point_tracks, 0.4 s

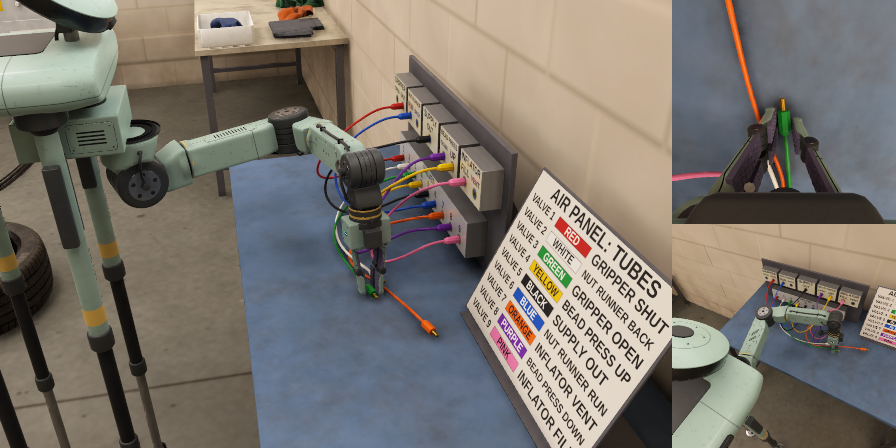R 67 120 1381, 7 91 40, -95 18 -25, 19. Base. Camera 800, -4 -87 -49
0: (365.2, 228.5, 1.333)
1: (377.4, 280.7, 1.386)
2: (359.4, 284.7, 1.377)
base: (0.000, 0.000, 0.000)

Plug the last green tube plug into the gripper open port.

0: (365.6, 223.8, 1.329)
1: (378.4, 276.3, 1.382)
2: (359.0, 280.4, 1.372)
